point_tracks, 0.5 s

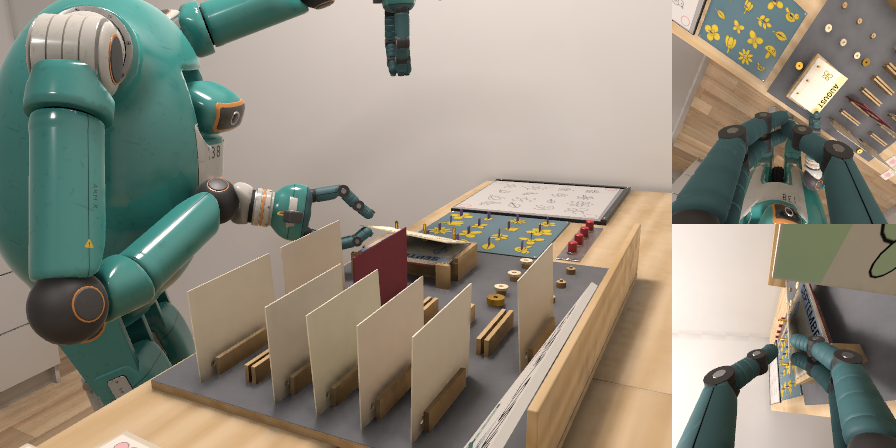R 43 -3 1060, 98 14 11, -15 99 6, 13, tips 0 -15 146, 12 15 147, -12 15 147. L 108 -265 1105, 5 96 26, 3 26 -96, 0, tips 0 5 145, 12 -3 146, -12 -3 146. Base. Camera 375, -5 -96 -26
0: (287.8, 210.6, 1.047)
1: (363.4, 211.2, 1.059)
2: (360.4, 231.2, 1.061)
3: (0.000, -0.015, 0.146)
4: (0.012, 0.015, 0.147)
5: (-0.012, 0.015, 0.147)
10: (397.5, -10.8, 1.073)
11: (400.0, 65.1, 1.095)
12: (398.6, 64.7, 1.115)
13: (0.000, 0.005, 0.145)
14: (0.012, -0.003, 0.146)
15: (-0.012, -0.003, 0.146)
base: (0.000, 0.000, 0.000)

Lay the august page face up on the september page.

0: (286.2, 201.2, 1.042)
1: (362.1, 201.6, 1.055)
2: (359.0, 222.3, 1.057)
3: (0.000, -0.016, 0.146)
5: (-0.012, 0.014, 0.147)
10: (397.4, -10.8, 1.073)
11: (399.9, 65.1, 1.095)
12: (398.5, 64.7, 1.115)
13: (0.000, 0.004, 0.144)
14: (0.012, -0.002, 0.146)
15: (-0.012, -0.002, 0.146)
